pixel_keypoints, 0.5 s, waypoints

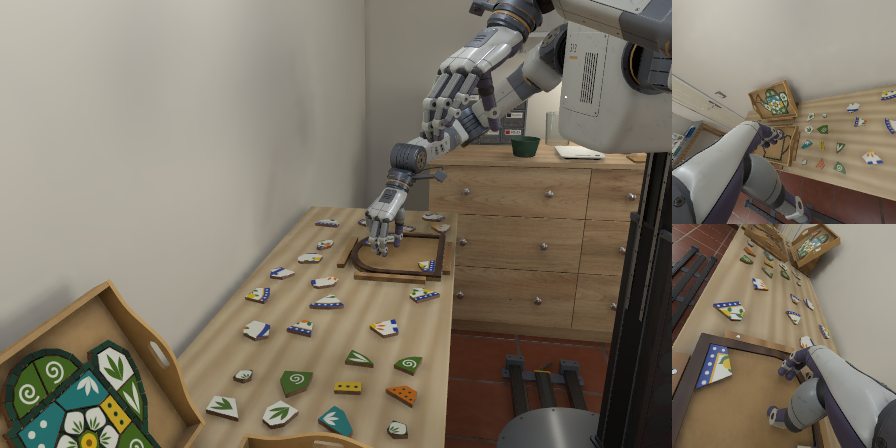R 129 54 1331, 3 94 34, -64 28 -72, 47, tips 15 16 125, 24 78 125, 6 79 126, -10 40 66, -22 39 59. L 182 -139 791, 3 94 33, 91 -16 39, 96, tips 15 12 123, 21 -106 124, 4 -106 125, -13 -107 122, -28 -104 102. Base. Camera 1338, -3 -94 -33

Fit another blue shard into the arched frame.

R553483416551551423555568414t500502500i500498500m500497500r500500500l501500500 L629223500656349500591360500
